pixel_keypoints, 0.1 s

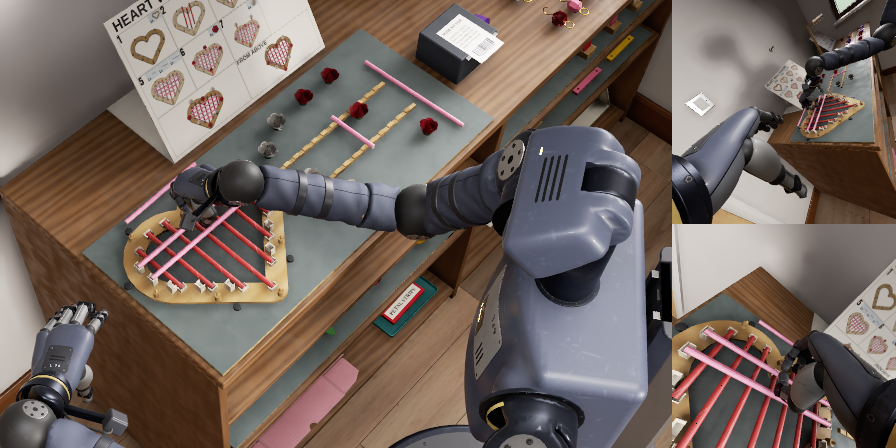R -253 -14 1886, -8 54 84, -74 -59 31, 0, tips 18 37 106, 19 53 108, 6 43 74, -10 40 66, -22 39 60. L -345 186 1508, 3 18 98, -10 98 -18, 96, tips 15 12 123, 21 -106 124, 4 -106 125, -13 -107 122, -28 -104 102. Camera 1621, 5 -56 -83

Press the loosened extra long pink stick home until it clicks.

R350432504359498503349485504t500503500i501498500m500501500r500500500l500500500 L234685500
